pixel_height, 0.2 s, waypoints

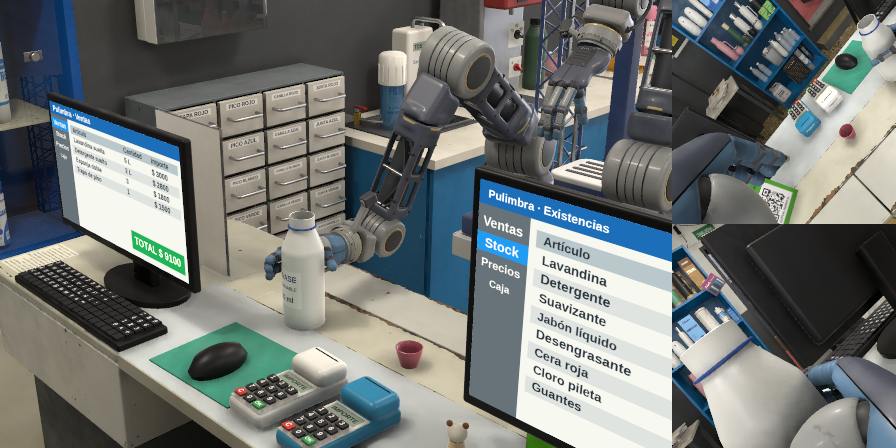R -60 588 1317, -13 0 -99, -99 -1 13, 81, tips 13 -10 103, 18 89 104, 3 90 105, -11 90 102. L 337 363 1315, 0 100 0, 73 0 68, 81, tips 13 10 103, 18 -89 104, 3 -89 105, -11 -90 102. Camera 697, 0 37 93, 100 1 0

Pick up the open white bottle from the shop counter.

R300263109500500500486t500511501i500488501m500488500r500488500 L563124334
